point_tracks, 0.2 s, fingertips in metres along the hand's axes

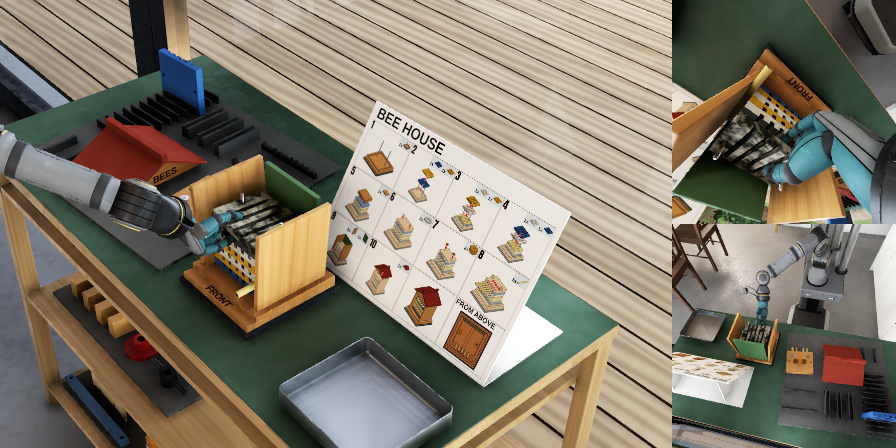R -165 5 1619, 77 -27 58, -25 71 66, 20, tips 13 17 105, 13 63 105, 6 37 62. Base. Camera 1131, 1 -80 -60
0: (169.1, 247.1, 1.549)
1: (235.2, 216.9, 1.606)
2: (230.7, 234.6, 1.632)
3 thumb: (0.013, 0.017, 0.105)
4 index: (0.013, 0.063, 0.105)
5 middle: (0.006, 0.037, 0.062)
base: (0.000, 0.000, 0.000)

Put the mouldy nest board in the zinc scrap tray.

0: (173.9, 241.3, 1.539)
1: (238.2, 215.9, 1.607)
2: (234.6, 236.2, 1.626)
3 thumb: (0.012, 0.017, 0.105)
4 index: (0.013, 0.059, 0.104)
5 middle: (0.006, 0.036, 0.062)
